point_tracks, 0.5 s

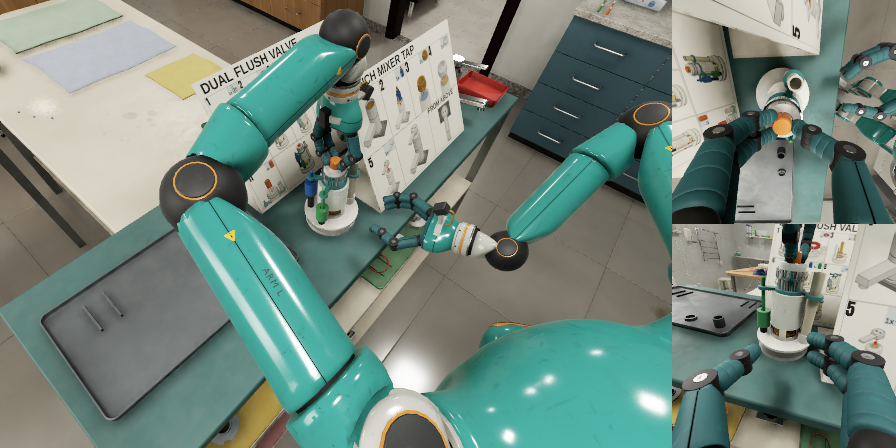R 100 -16 739, -86 -27 42, 46 -78 43, 50, tips 0 -34 146, 12 33 147, -12 34 147. L 1 -124 697, -5 59 81, 71 59 -39, 13, tips 0 16 145, 12 -15 146, -12 -14 146. Base. Camera 666, 6 -59 -80
0: (441.3, 231.8, 0.688)
1: (376.5, 228.8, 0.724)
2: (390.2, 202.4, 0.754)
3: (0.000, -0.034, 0.146)
4: (0.012, 0.033, 0.147)
5: (-0.012, 0.034, 0.147)
10: (338.8, 106.2, 0.600)
11: (341.4, 163.3, 0.691)
12: (329.3, 154.4, 0.703)
13: (0.000, 0.016, 0.145)
14: (0.012, -0.015, 0.146)
15: (-0.012, -0.014, 0.146)
base: (0.000, 0.000, 0.000)

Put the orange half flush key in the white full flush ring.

0: (441.2, 231.8, 0.688)
1: (376.4, 228.9, 0.724)
2: (390.2, 202.3, 0.754)
5: (-0.012, 0.033, 0.147)
10: (338.7, 106.1, 0.600)
11: (342.7, 164.3, 0.689)
12: (327.9, 153.4, 0.705)
13: (0.000, 0.020, 0.145)
14: (0.012, -0.020, 0.146)
15: (-0.012, -0.019, 0.146)
